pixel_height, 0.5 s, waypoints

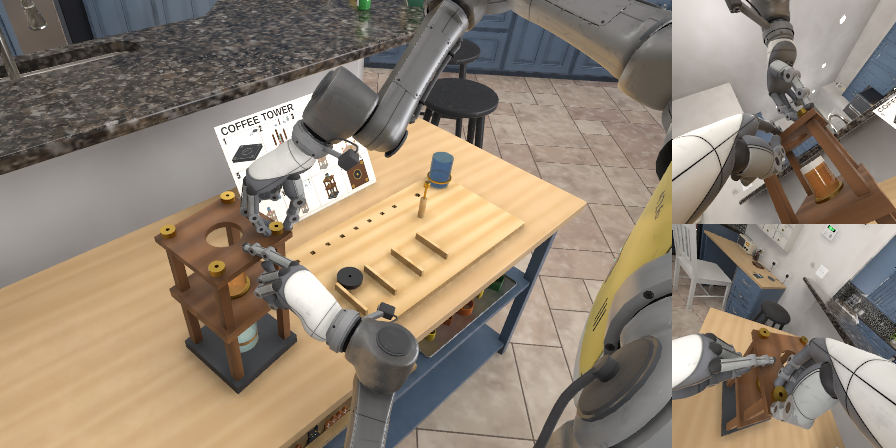R -87 515 598, 0 100 1, -99 0 -17, 18, tips 15 31 134, 26 66 135, 7 65 135, -11 43 71. L -105 585 524, -75 49 44, 42 87 -24, 0, tips 27 -85 102, 30 -119 131, 5 -44 70, -11 -40 63. Base. Camera 836, 2 65 76, 100 -2 0

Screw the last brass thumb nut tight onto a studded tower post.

R274223320499499500482t507547477i496478491m499480489r500500494 L262288245498500499500t500500500i500518505m500500499r500500500 B500500500
